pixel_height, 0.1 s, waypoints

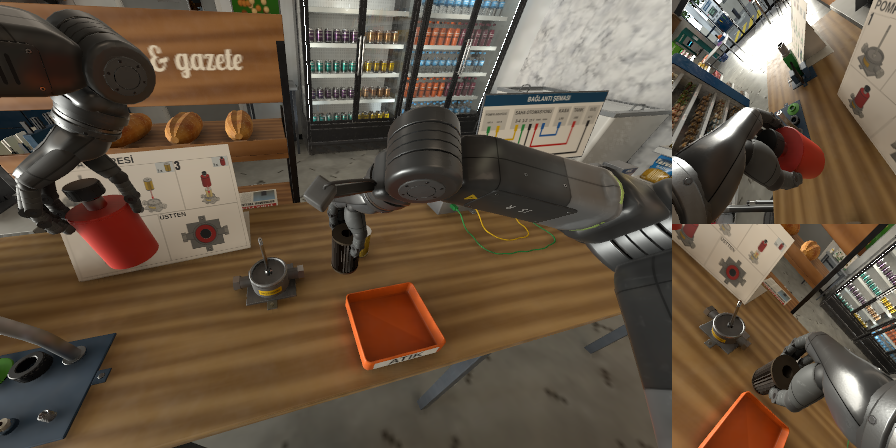R 25 284 297, -1 100 0, -44 0 90, 46, tips 15 17 124, 21 79 125, 4 78 125, -12 71 122, -27 72 109. L -366 221 285, 0 100 0, 90 0 44, 68, tips 15 -5 125, 21 -88 125, 4 -88 125, -12 -82 121, -27 -84 109. Base. Camera 500, 1 64 77, 100 -2 0

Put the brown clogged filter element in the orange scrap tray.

R364247202499496499486t502531491i499479496m501488497r500500500l500500500 L102210280500499500485t502465495i499521498m500511499r501502500l500500500 B500500500
